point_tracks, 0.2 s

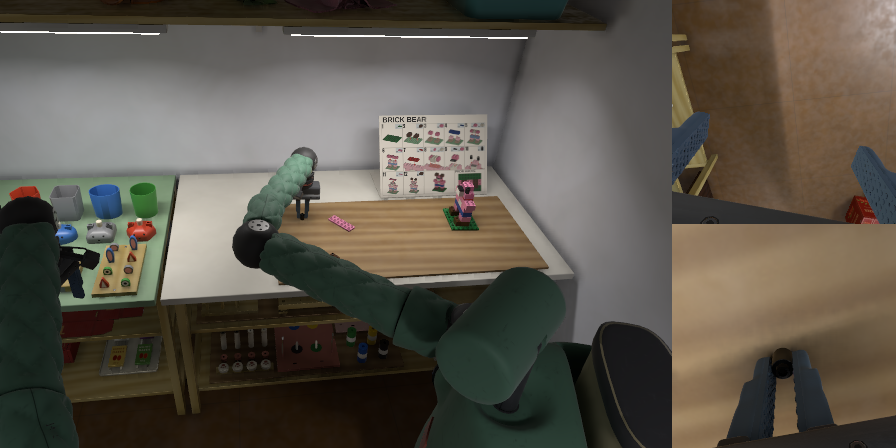R -115 -34 1831, -6 81 58, -99 0 -11, 15. L -516 168 998, -5 81 58, -18 56 -81, 110. Base. Camera 1071, 6 -81 -58
0: (302.2, 183.3, 1.761)
1: (306.4, 213.1, 1.833)
2: (296.2, 213.2, 1.829)
10: (41.8, 263.3, 0.928)
11: (36.7, 338.4, 0.945)
12: (78.5, 289.7, 1.050)
base: (0.000, 0.000, 0.000)

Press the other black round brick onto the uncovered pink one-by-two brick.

0: (302.1, 183.1, 1.762)
1: (304.3, 213.0, 1.833)
2: (298.3, 213.0, 1.830)
10: (41.8, 263.3, 0.928)
11: (36.8, 338.4, 0.945)
12: (78.5, 289.6, 1.050)
